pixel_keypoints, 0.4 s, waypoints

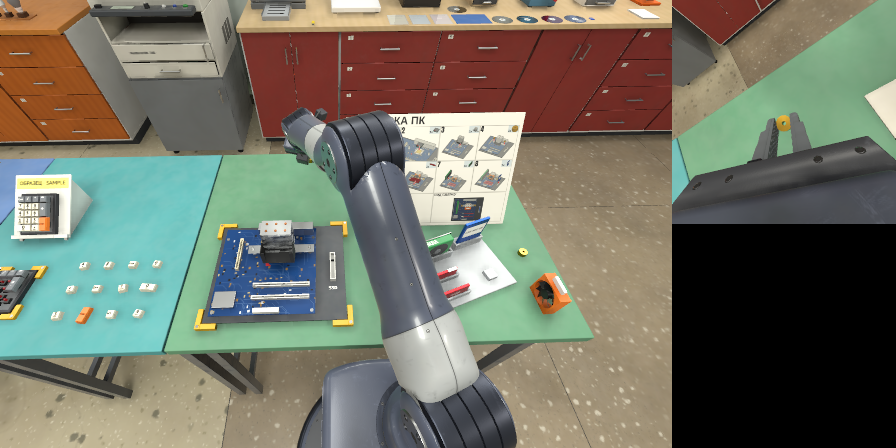R -80 -202 920, 1 10 100, 97 24 -3, 19. Base. Head 0 52. Camera 688, 0 -61 -79

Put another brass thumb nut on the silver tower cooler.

R446387322444410342451414346 B500500500
